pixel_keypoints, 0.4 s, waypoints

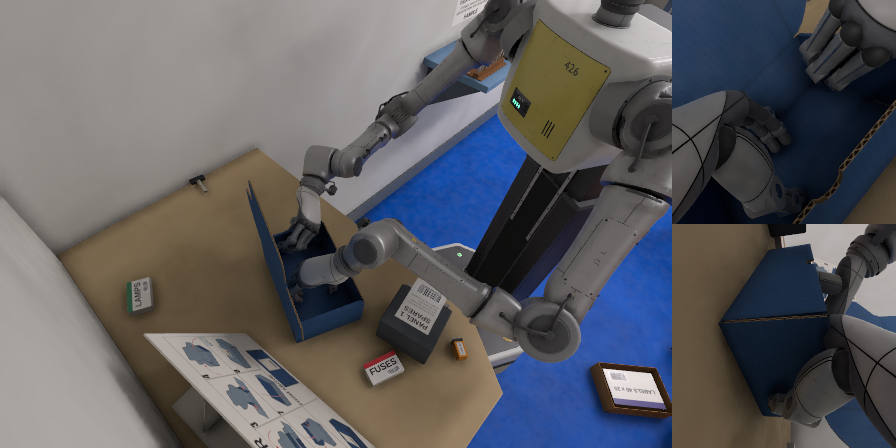R -124 53 963, -68 70 22, 37 58 -73, 11, tips 16 36 134, 24 63 134, 6 65 134, -11 66 131. L -49 151 907, -6 60 80, 100 -1 8, 53, tips 13 -17 134, 25 -86 135, 6 -86 135, -12 -86 131. Base. Camera 814, 4 -64 -77

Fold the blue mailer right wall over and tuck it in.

R477479502447528501450537507t500500500i500499500m500500500r500501500 L479560512494598511462599510t499504500i500500500m499500500r500500500 B500500500
